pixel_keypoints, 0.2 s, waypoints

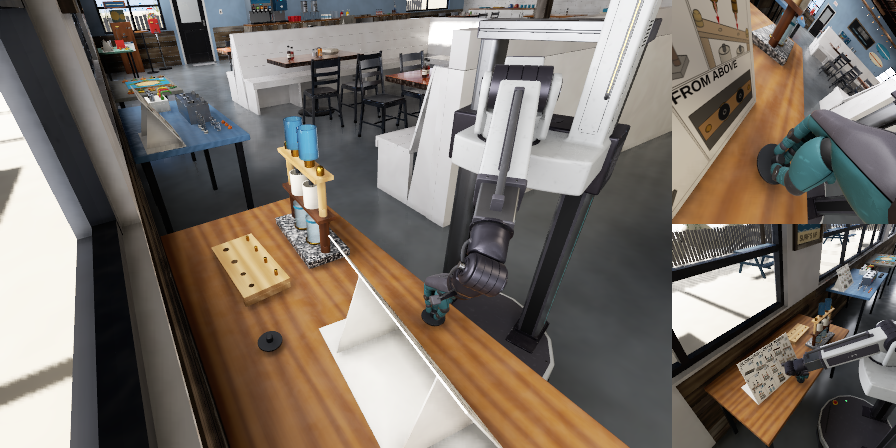R 240 213 874, 4 85 53, -29 -50 82, 9, tips 16 35 122, 23 60 122, 6 57 123, -8 29 70, -17 30 61. Base. Camera 683, -4 -85 -53

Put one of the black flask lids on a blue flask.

R602571500599631504595623496t500508498i499498499m500496498r500499496l501500498 B500500500
